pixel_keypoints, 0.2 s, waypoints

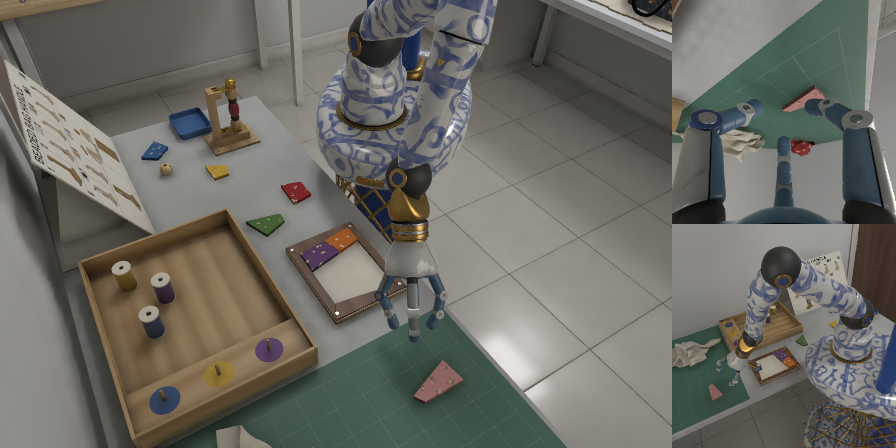R 130 170 881, 5 98 18, 81 6 -59, 54, tips 0 -35 147, 31 17 147, -30 18 147. Base. Camera 808, 0 -71 -70

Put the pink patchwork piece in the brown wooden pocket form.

R585565470566655488604671496t500500500i500500500m500499500 B500500500
